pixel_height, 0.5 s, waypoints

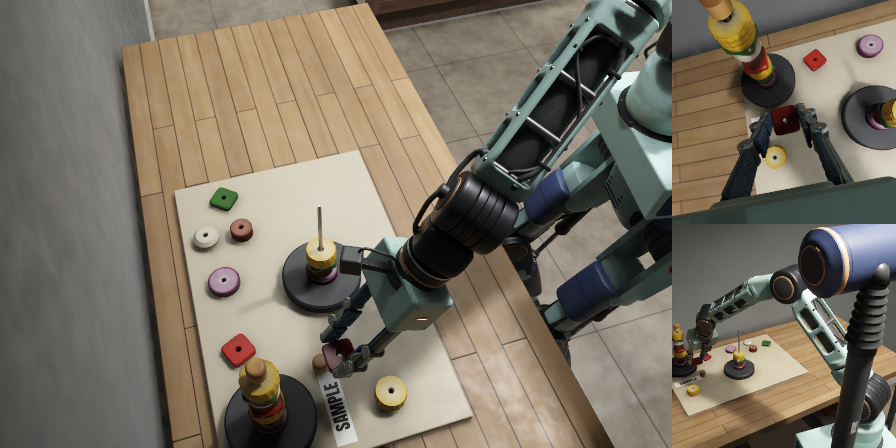R 8 715 304, -48 86 -16, -32 0 95, 40. Base. Camera 844, 0 82 58, 100 0 0

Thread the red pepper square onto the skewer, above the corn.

R330256221501503499499 B500500500
